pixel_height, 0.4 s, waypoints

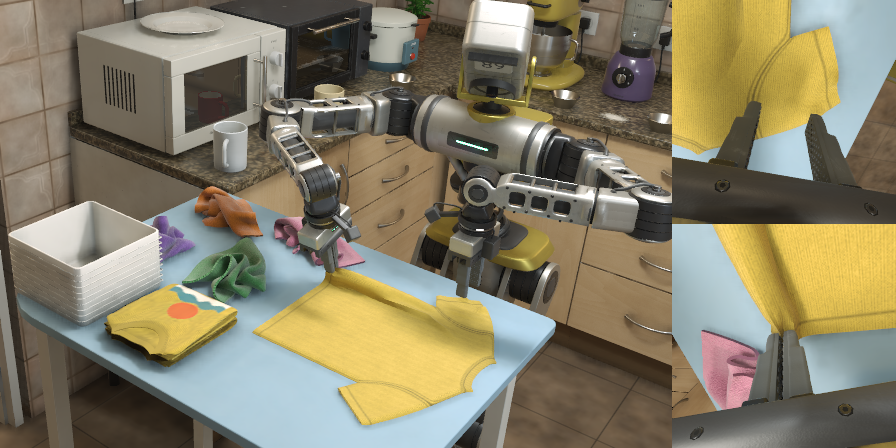R 41 856 1490, 17 95 24, -56 30 -77, 2. L 301 829 1393, 2 100 3, 58 -3 81, 41. Base. Camera 906, 3 46 89, 100 -6 0

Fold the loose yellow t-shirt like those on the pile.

R330263050500500500498 L468297031497500503505
